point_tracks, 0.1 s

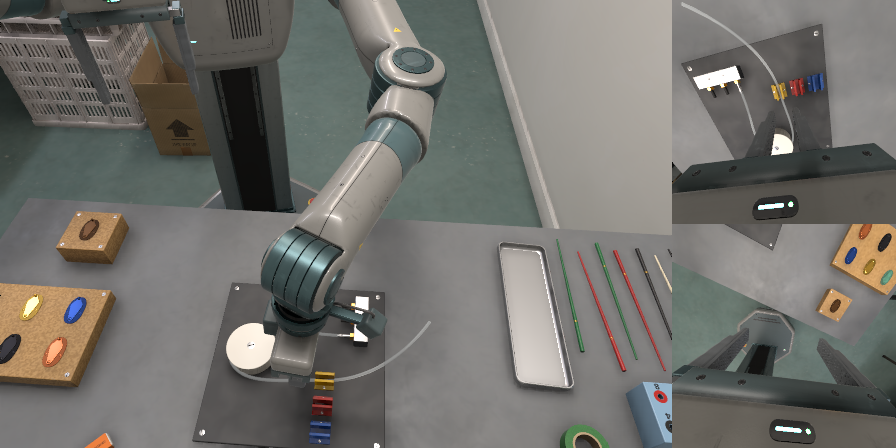R -302 -219 726, -1 63 77, -98 16 -15, 128. L -53 210 662, -7 63 77, -16 76 -63, 32. Camera 709, 1 -63 -77
0: (122.4, 14.7, 0.634)
1: (195.3, 82.9, 0.737)
2: (100.7, 93.5, 0.716)
10: (300.4, 329.0, 0.569)
11: (295.6, 382.2, 0.646)
12: (302.8, 348.7, 0.679)

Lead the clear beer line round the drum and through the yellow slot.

0: (122.5, 14.7, 0.634)
1: (195.3, 82.9, 0.737)
2: (100.8, 93.5, 0.716)
10: (292.8, 307.2, 0.528)
11: (292.6, 367.4, 0.605)
12: (300.4, 332.5, 0.637)
